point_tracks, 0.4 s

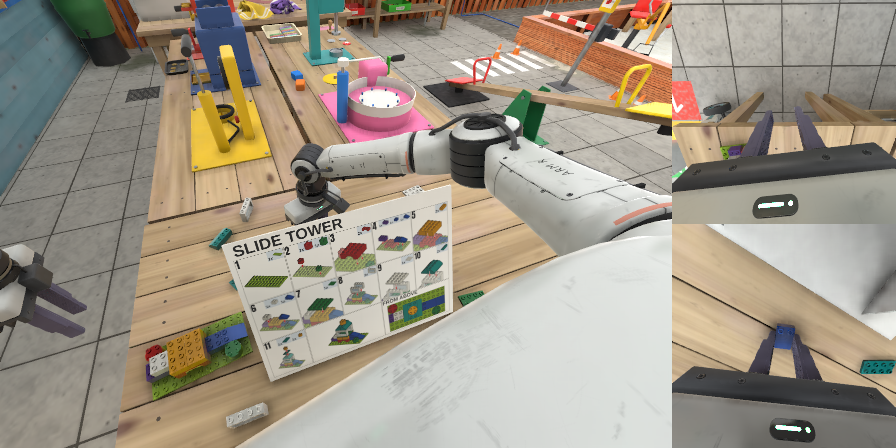R -52 46 732, 0 64 77, -76 49 -41, 31. L -516 189 537, 0 64 77, -46 -68 57, 41. Base. Head -29 50. Camera 611, 0 -64 -77
0: (313.1, 210.2, 0.640)
1: (323.0, 235.4, 0.743)
2: (308.1, 245.1, 0.722)
10: (20.4, 291.1, 0.445)
11: (75.4, 305.2, 0.554)
12: (72.7, 332.2, 0.520)
base: (0.000, 0.000, 0.000)
head: (-0.502, 0.876)

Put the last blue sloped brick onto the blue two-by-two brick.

0: (300.6, 185.7, 0.583)
1: (312.2, 218.1, 0.683)
2: (298.4, 225.5, 0.667)
